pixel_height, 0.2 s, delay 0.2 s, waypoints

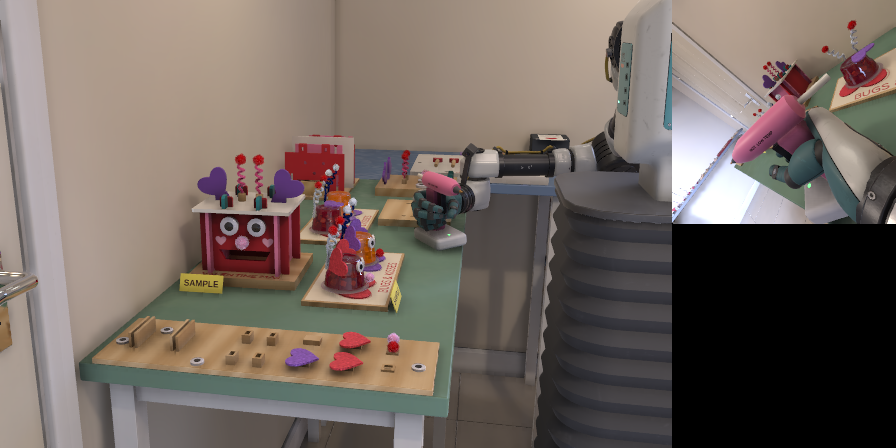R 194 354 1366, -3 7 -100, -100 -3 2, 7, tips 14 16 124, 20 38 112, 5 37 104, -8 25 74, -16 25 82. Base. Camera 434, 0 27 96, 100 0 0

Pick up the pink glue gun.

R435212081500500500497t501503499i500497495m500500499r499502496l505499495 B500501500
